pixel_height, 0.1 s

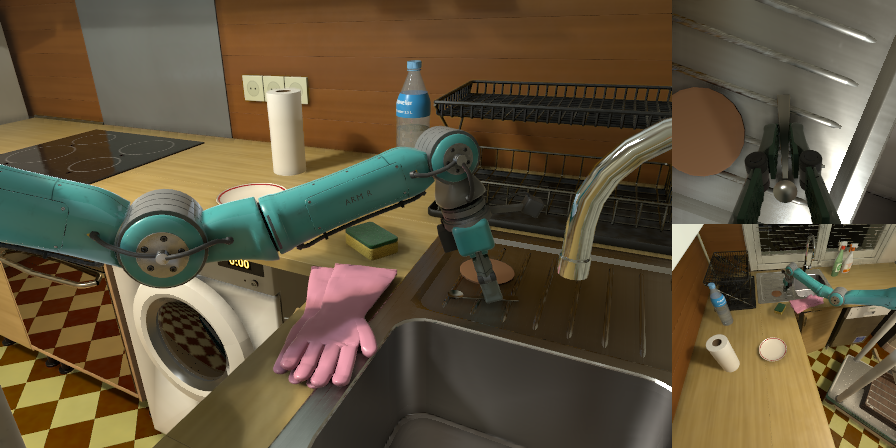R 226 421 664, 34 94 -4, -12 0 -99, 10. Camera 437, -2 41 91, 100 4 0

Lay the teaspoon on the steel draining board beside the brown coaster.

R490288017500501500514
